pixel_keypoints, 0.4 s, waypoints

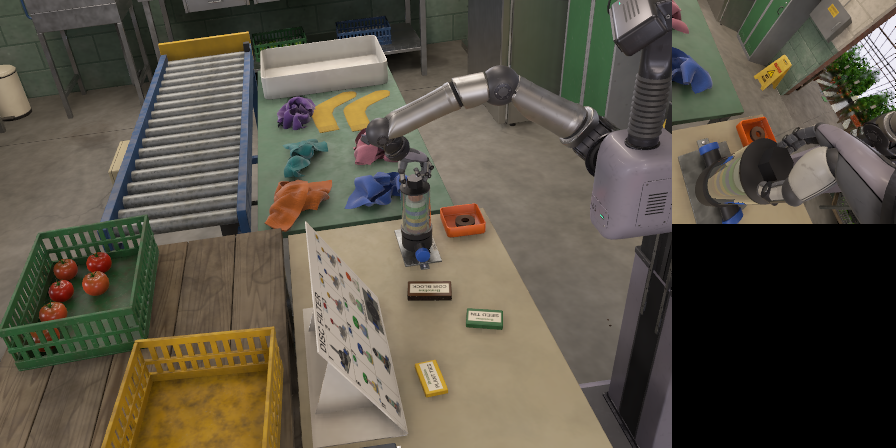R 205 -113 1693, 11 82 56, 88 -34 33, 46, tips 13 10 104, 20 69 106, 6 68 105, -8 34 55. Base. Camera 1093, -10 -82 -56

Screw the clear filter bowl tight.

R575372499577444488576423511t499500500i500500500r500500500 B501499500
